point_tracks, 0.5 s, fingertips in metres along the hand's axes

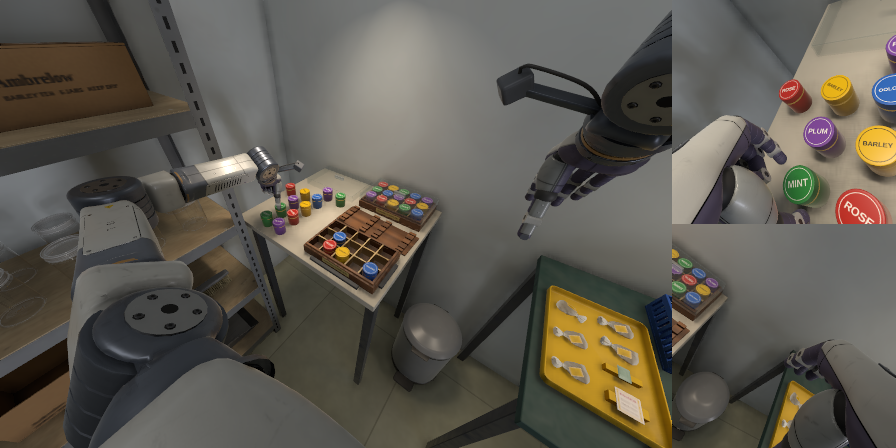R 301 -19 345, 0 76 65, 64 -50 58, 96, tips 15 -12 123, 21 106 124, 4 106 125, -13 107 122, -28 104 102. L -211 -86 829, 0 77 64, 20 63 -75, 33, tips 15 -14 124, 15 -80 125, 6 -44 74, -10 -40 66, -22 -39 60. Base. Camera 544, 0 -76 -65
0: (587.8, 130.1, 0.267)
1: (525.3, 229.9, 0.311)
2: (535.1, 194.5, 0.379)
3 thumb: (0.015, -0.012, 0.123)
4 index: (0.021, 0.106, 0.124)
5 middle: (0.004, 0.106, 0.125)
6 ring: (-0.013, 0.107, 0.122)
7 little: (-0.028, 0.104, 0.102)
10: (271.9, 169.9, 0.751)
11: (277.9, 203.7, 0.809)
12: (277.8, 195.8, 0.848)
13 thumb: (0.015, -0.014, 0.124)
14 index: (0.015, -0.080, 0.125)
15 middle: (0.006, -0.044, 0.074)
16 ring: (-0.010, -0.040, 0.066)
17 little: (-0.022, -0.039, 0.060)
base: (0.000, 0.000, 0.000)

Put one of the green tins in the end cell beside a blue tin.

0: (587.8, 129.9, 0.267)
1: (525.2, 229.7, 0.311)
2: (535.2, 194.4, 0.378)
10: (272.7, 170.7, 0.756)
11: (281.2, 203.7, 0.816)
12: (275.8, 196.9, 0.850)
15 middle: (0.007, -0.044, 0.073)
17 little: (-0.021, -0.039, 0.060)
